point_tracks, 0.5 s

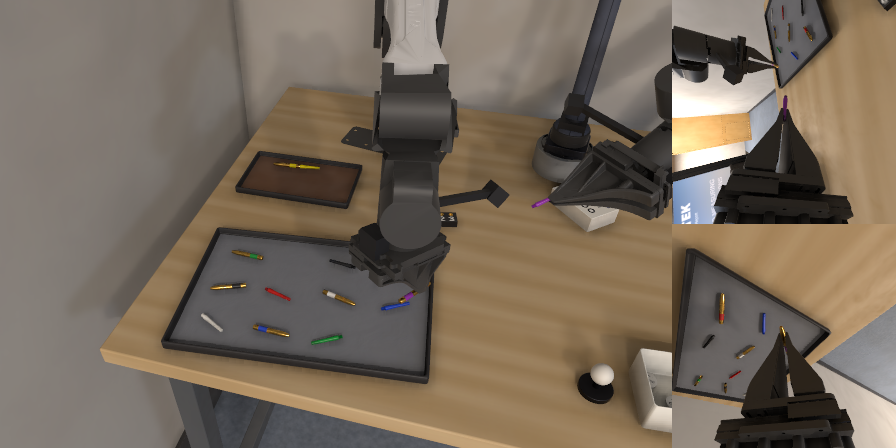R 107 75 725, -3 82 57, 57 48 -66, 5. L 291 -36 752, -78 62 -4, 38 52 76, 3. Camera 1398, 0 -77 -64
0: (431.7, 202.1, 0.657)
1: (413.3, 276.7, 0.734)
2: (426.8, 287.7, 0.717)
10: (626.8, 138.8, 0.757)
11: (557.6, 200.2, 0.761)
12: (556.2, 190.2, 0.743)

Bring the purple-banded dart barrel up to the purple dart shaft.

0: (428.8, 170.8, 0.683)
1: (424.7, 250.5, 0.752)
2: (440.7, 250.2, 0.748)
10: (626.8, 138.9, 0.757)
11: (557.6, 199.6, 0.760)
12: (556.3, 191.1, 0.745)
